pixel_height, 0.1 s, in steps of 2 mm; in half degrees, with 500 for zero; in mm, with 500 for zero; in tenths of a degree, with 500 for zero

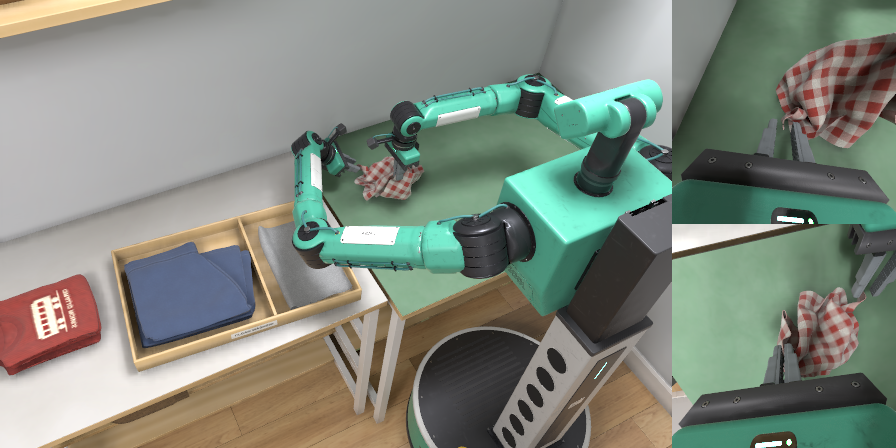R 211 1253 1244, 0 100 1, -45 -1 89, 3. L 88 1336 1363, 67 66 34, 36 11 -93, 21. Base. Camera 2166, 2 76 64, 100 -3 0

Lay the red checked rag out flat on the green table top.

R397174456500500500499 L355166410500500500500 B500500500
